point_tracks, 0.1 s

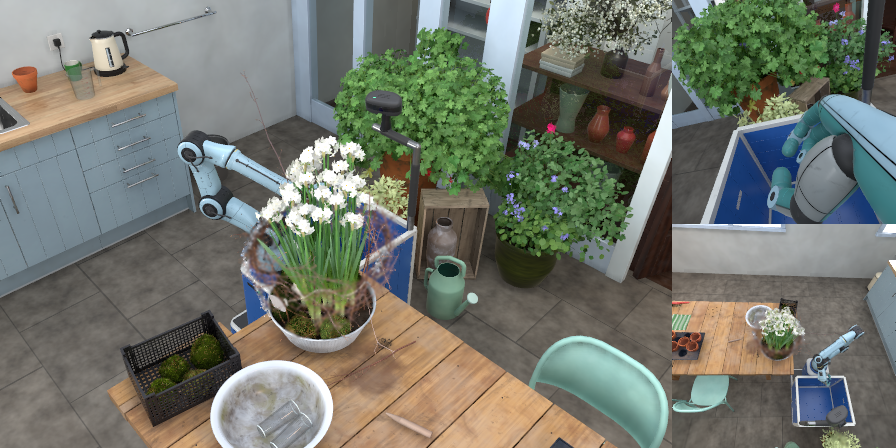R -105 -127 2578, -30 13 95, 91 -27 32, 7, tips 21 38 128, 21 74 130, 7 52 88, -11 48 78, -25 46 71. Camera 2360, 0 -79 -61
0: (318.0, 187.8, 2.465)
1: (307.3, 193.7, 2.574)
2: (313.1, 192.1, 2.582)
3: (0.021, 0.038, 0.128)
4: (0.021, 0.074, 0.130)
5: (0.007, 0.052, 0.088)
6: (-0.011, 0.048, 0.078)
7: (-0.025, 0.046, 0.071)

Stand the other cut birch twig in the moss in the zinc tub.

0: (328.6, 195.3, 2.451)
1: (320.6, 201.9, 2.564)
2: (326.6, 200.4, 2.570)
4: (0.021, 0.073, 0.130)
